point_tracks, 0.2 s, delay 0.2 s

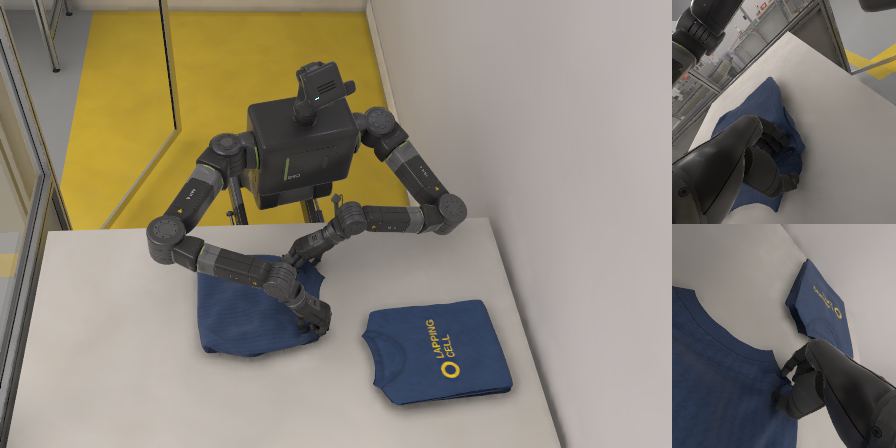R -62 280 1925, -14 74 66, 99 8 12, 14, tips 15 26 124, 15 67 125, 7 44 75, -10 40 66, -22 39 60. L -90 110 2064, -15 67 73, 97 -6 26, 42, tips 15 -18 124, 21 -75 125, 4 -75 125, -13 -76 121, -28 -77 109. Base. Camera 2465, 8 -65 -76
0: (317.3, 297.9, 1.846)
1: (305.4, 327.9, 1.923)
2: (318.1, 328.7, 1.927)
3: (0.015, 0.026, 0.124)
4: (0.015, 0.067, 0.125)
5: (0.007, 0.044, 0.075)
6: (-0.010, 0.040, 0.066)
7: (-0.022, 0.039, 0.060)
10: (308.8, 233.9, 1.977)
11: (314.0, 261.0, 2.072)
12: (292.9, 262.5, 2.056)
13: (0.015, -0.018, 0.124)
14: (0.021, -0.075, 0.125)
15: (0.004, -0.075, 0.125)
16: (-0.013, -0.076, 0.121)
17: (-0.028, -0.077, 0.109)
base: (0.000, 0.000, 0.000)

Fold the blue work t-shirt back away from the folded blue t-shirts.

0: (316.9, 298.9, 1.849)
1: (307.7, 328.9, 1.927)
2: (315.2, 329.3, 1.929)
3: (0.016, 0.037, 0.122)
4: (0.016, 0.055, 0.122)
5: (0.007, 0.044, 0.070)
6: (-0.010, 0.040, 0.063)
7: (-0.020, 0.039, 0.057)
10: (308.5, 234.9, 1.979)
11: (314.2, 261.7, 2.074)
12: (292.9, 263.4, 2.059)
14: (0.022, -0.076, 0.125)
15: (0.005, -0.075, 0.126)
16: (-0.012, -0.076, 0.121)
17: (-0.028, -0.078, 0.109)
